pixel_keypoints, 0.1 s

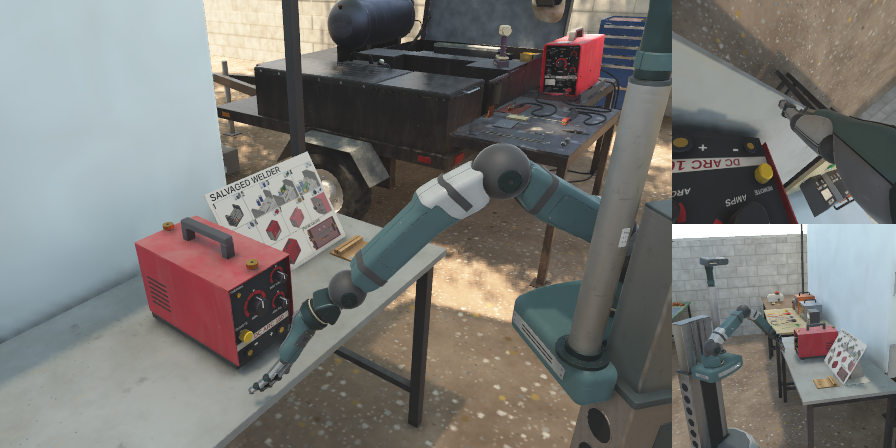R -157 248 1095, -83 5 56, -16 94 -31, 31, tips 64 97 79, 25 138 102, 4 146 109. Base. Camera 816, -2 -89 -46

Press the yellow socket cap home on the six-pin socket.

R470681500427658499423689501t495501498i497490509m499495502 B500500500
